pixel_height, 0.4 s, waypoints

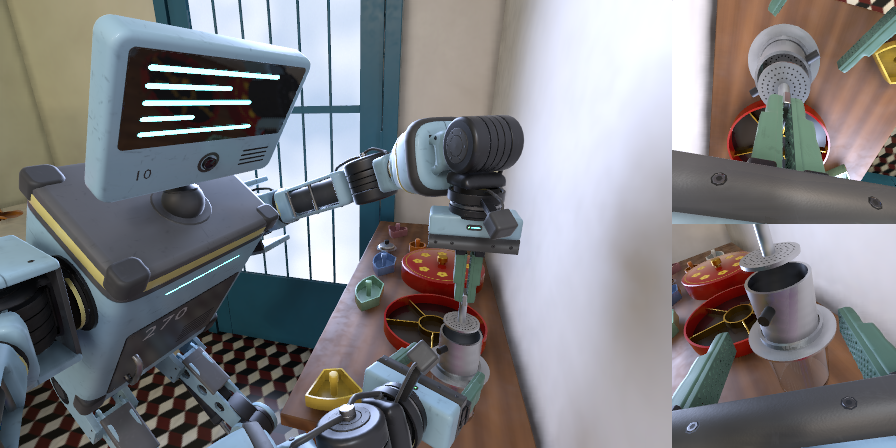R 145 352 386, 63 18 75, 77 0 -64, 85. L 181 258 429, 1 100 -1, -96 1 28, 5. Base. Camera 472, -1 33 94, 100 2 0

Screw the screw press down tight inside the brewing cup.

R453356112 L463310183500499500496 B500500500
